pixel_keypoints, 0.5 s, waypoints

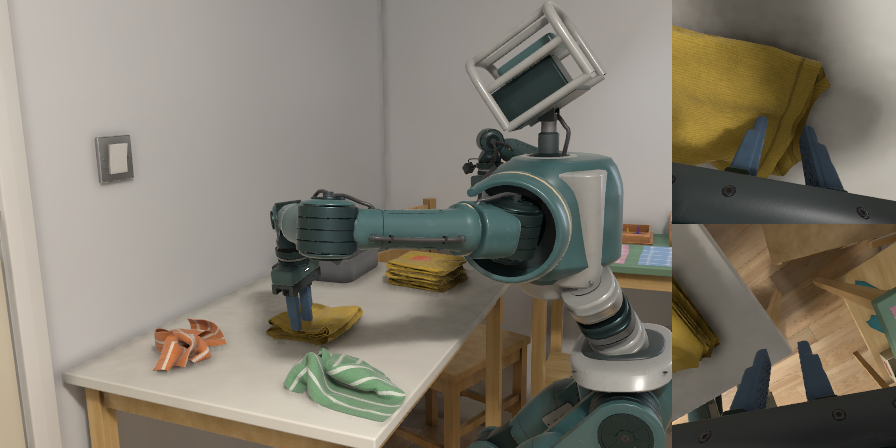R 407 -11 1725, 4 98 18, 73 -15 67, 29. L -67 187 1281, 9 95 28, -44 29 -85, 34. Base. Camera 1237, -4 -98 -19

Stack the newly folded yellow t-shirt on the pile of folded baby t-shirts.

R652425500647494500657490500 L459568506 B500500500
